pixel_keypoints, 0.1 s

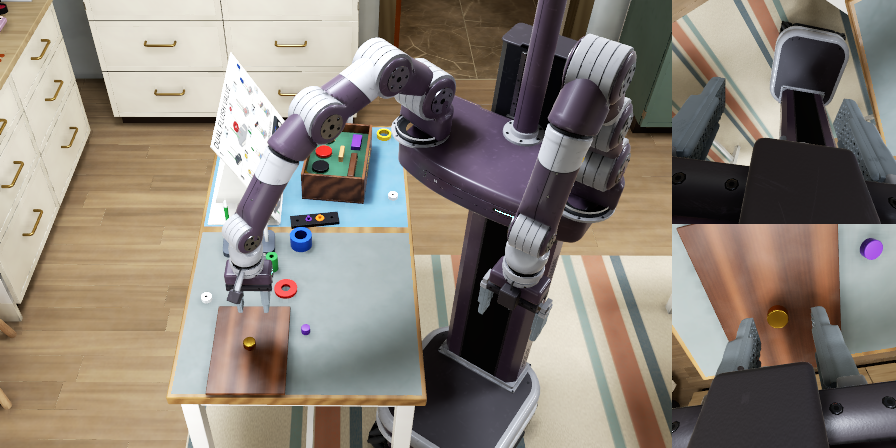R -179 175 1595, 2 70 71, 100 0 -2, 45. L 319 173 1346, 1 71 71, -80 -42 43, 94. Base. Camera 2190, 0 -71 -70

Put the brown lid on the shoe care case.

R406594501396647500426647500 L683575500 B500500500
